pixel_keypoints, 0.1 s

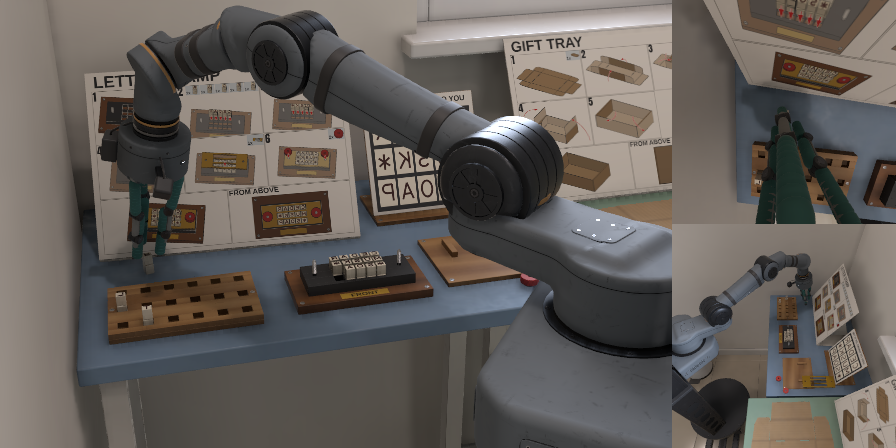R -287 30 1376, -18 81 55, 49 -42 77, 26. Base. Camera 658, -2 -90 -43

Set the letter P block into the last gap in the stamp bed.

R317438504302547503322527503 B500500500
